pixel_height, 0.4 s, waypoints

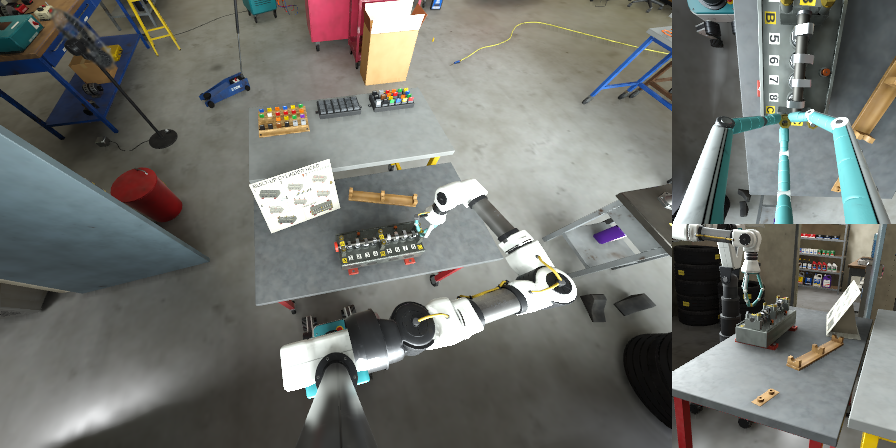R 386 927 437, 0 100 0, 30 0 95, 12, tips 0 -11 199, 12 7 199, -11 7 199. Base. Camera 1140, -1 89 46, 100 1 0

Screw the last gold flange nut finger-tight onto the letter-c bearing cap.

R424231204500489499489t500511496i483489492m518490492 B500500500
